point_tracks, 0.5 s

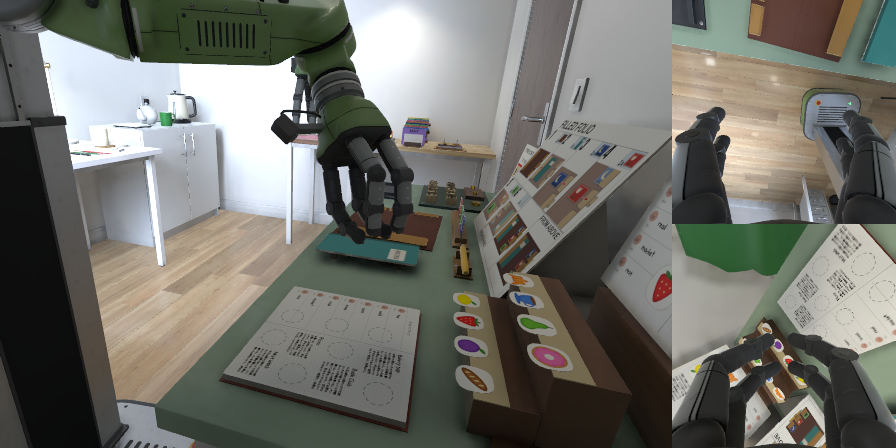R 45 4 401, 26 95 -19, -45 29 85, 13, tips 18 -18 145, 18 12 145, -18 12 145, -18 -11 145. L -59 -248 870, -5 94 33, -15 32 -94, 126, tips 18 74 147, 18 -74 147, -18 -74 147, -18 74 147. Base. Camera 284, 5 -94 -33
0: (346.9, 128.5, 0.424)
1: (384.4, 221.8, 0.387)
2: (368.1, 230.5, 0.415)
3: (0.018, -0.018, 0.145)
4: (0.018, 0.012, 0.145)
5: (-0.018, 0.012, 0.145)
6: (-0.018, -0.011, 0.145)
10: (311.7, 64.6, 0.830)
11: (303.2, 121.0, 0.802)
12: (316.0, 117.7, 0.938)
13: (0.018, 0.074, 0.147)
14: (0.018, -0.074, 0.147)
15: (-0.018, -0.074, 0.147)
16: (-0.018, 0.074, 0.147)
base: (0.000, 0.000, 0.000)

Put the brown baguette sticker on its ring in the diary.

0: (336.7, 168.9, 0.403)
1: (391.7, 263.0, 0.360)
2: (375.2, 272.8, 0.379)
3: (0.018, -0.011, 0.144)
4: (0.018, 0.005, 0.143)
5: (-0.018, 0.004, 0.143)
6: (-0.018, -0.005, 0.143)
10: (311.7, 64.6, 0.830)
11: (303.2, 121.0, 0.802)
12: (316.1, 117.7, 0.938)
